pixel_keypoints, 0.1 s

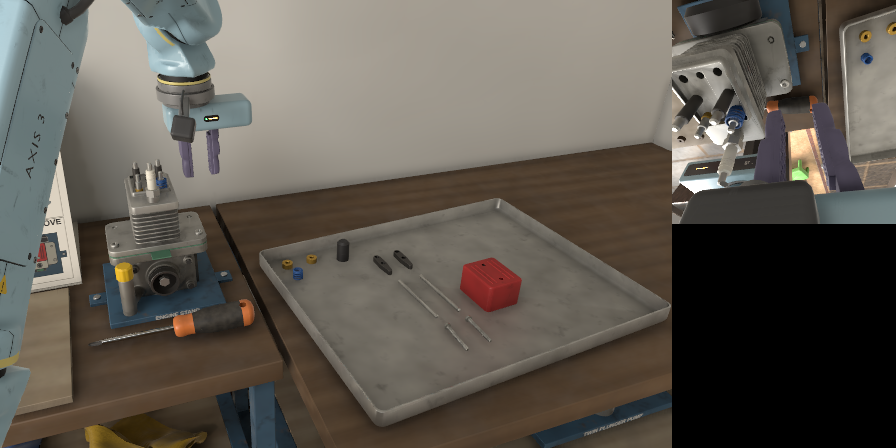R -186 -75 806, -3 87 48, 92 -16 34, 22. Base. Camera 507, 3 -88 -48

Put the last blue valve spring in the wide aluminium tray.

R314249470309395472342389472
